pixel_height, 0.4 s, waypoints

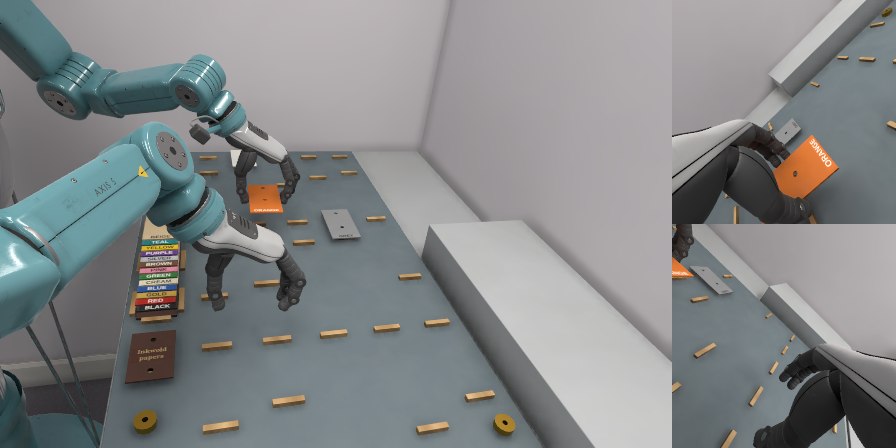R -67 409 464, 0 100 0, 97 0 24, 65, tips 16 7 124, 22 87 126, 4 87 125. L -87 420 756, 1 100 0, -97 1 -24, 54, tips 16 -12 125, 23 -80 126, 4 -83 125. Base. Camera 512, 5 52 85, 99 -10 0

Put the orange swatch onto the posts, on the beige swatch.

R251297104500500500501t500500500i500500500m500500500 L205192101501498500485t500497500i498504500m500500500
